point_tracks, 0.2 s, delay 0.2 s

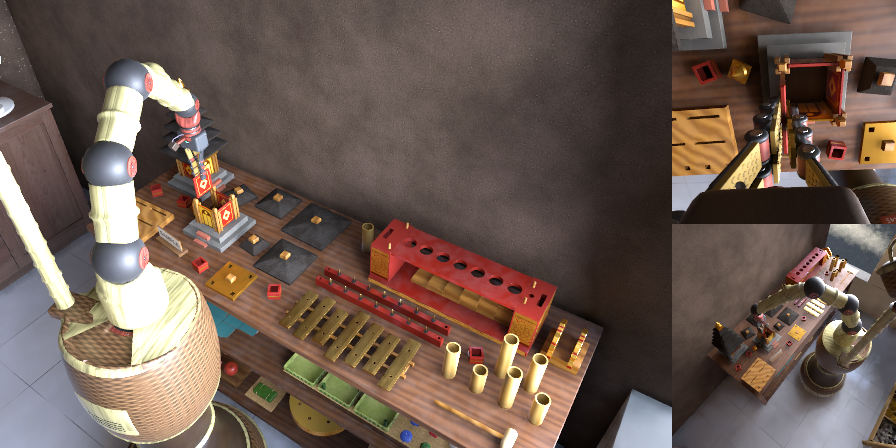R -471 -172 1980, 2 74 67, 83 37 -43, 4. Base. Camera 1422, -2 -74 -67
0: (193.5, 144.8, 1.899)
1: (197.4, 172.4, 1.985)
2: (202.4, 174.6, 1.975)
base: (0.000, 0.000, 0.000)

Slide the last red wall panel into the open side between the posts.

0: (193.7, 147.5, 1.906)
1: (198.1, 175.0, 1.991)
2: (202.2, 176.9, 1.982)
